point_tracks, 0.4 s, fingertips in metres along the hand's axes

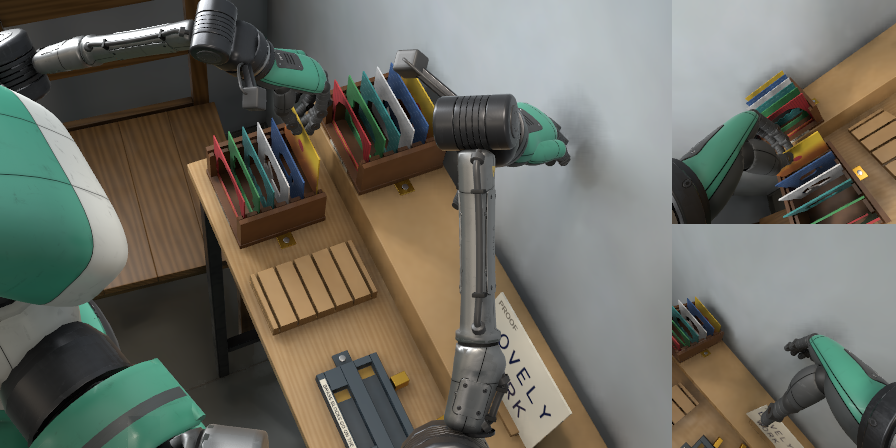R 180 -59 1095, -7 51 86, 74 -55 38, 96, tips 15 -12 123, 21 106 124, 4 106 125, -13 107 122, -28 104 102. L -47 -137 1363, -1 59 81, -94 27 -21, 0, tips 15 -39 124, 21 -54 125, 5 -54 125, -12 -52 122, -27 -51 109. Camera 1254, 7 -51 -86
0: (521.5, 104.0, 0.992)
1: (460.5, 197.8, 1.073)
2: (531.1, 143.1, 1.118)
3 thumb: (0.015, -0.012, 0.123)
4 index: (0.021, 0.106, 0.124)
5 middle: (0.004, 0.106, 0.125)
6 ring: (-0.013, 0.107, 0.122)
7 little: (-0.028, 0.104, 0.102)
10: (299.4, 62.2, 1.266)
11: (294.7, 126.4, 1.361)
12: (308.3, 122.7, 1.365)
13 thumb: (0.015, -0.039, 0.124)
14 index: (0.021, -0.054, 0.125)
15 middle: (0.005, -0.054, 0.125)
16 ring: (-0.012, -0.052, 0.122)
17 little: (-0.027, -0.051, 0.109)

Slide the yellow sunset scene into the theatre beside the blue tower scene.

0: (521.5, 104.1, 0.992)
1: (460.5, 197.8, 1.073)
2: (531.1, 143.2, 1.117)
10: (298.6, 67.8, 1.276)
11: (293.6, 131.3, 1.370)
12: (307.1, 127.7, 1.375)
13 thumb: (0.016, -0.045, 0.123)
14 index: (0.021, -0.052, 0.125)
16 ring: (-0.012, -0.051, 0.121)
